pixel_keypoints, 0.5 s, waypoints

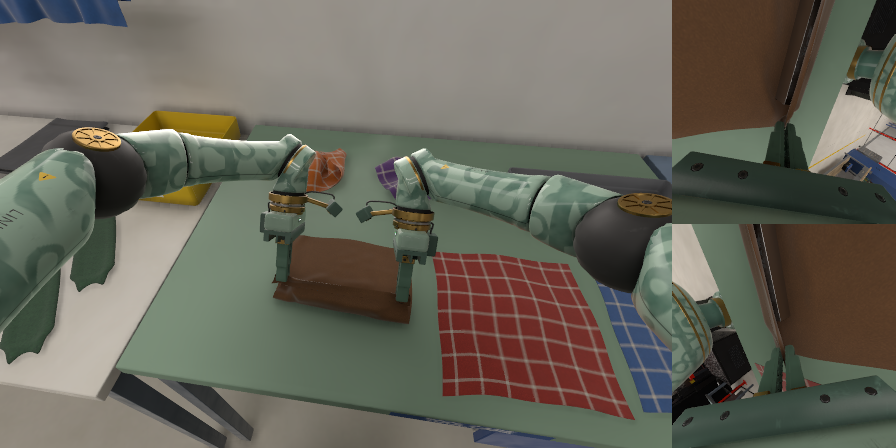R 119 124 571, -9 98 19, 13 -18 98, 6. L -100 93 598, -10 98 19, -12 18 -98, 3. Base. Head 8 48. Camera 1409, 0 -67 -74

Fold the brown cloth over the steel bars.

R573504509565603513564597503 L453478526447571529449567520
